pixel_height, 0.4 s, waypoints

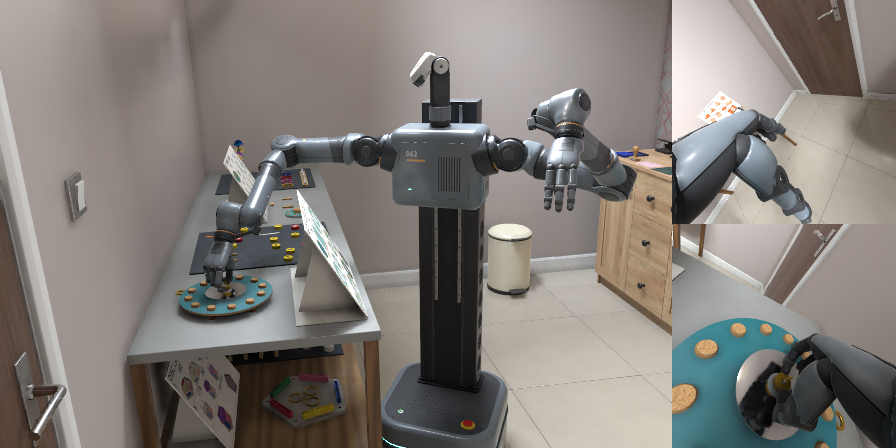R -365 696 1630, -1 100 2, -34 1 -94, 10, tips 16 27 107, 25 64 109, 6 44 68, -13 40 60. L 482 387 1338, 0 100 0, 40 0 92, 96, tips 17 13 122, 29 -106 123, 6 -107 125, -18 -107 121. Base. Camera 736, -2 30 95, 100 5 0

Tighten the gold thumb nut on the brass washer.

R224288038498570501490t502505499i500494497m500500496r500501497 L555196349 B500500500
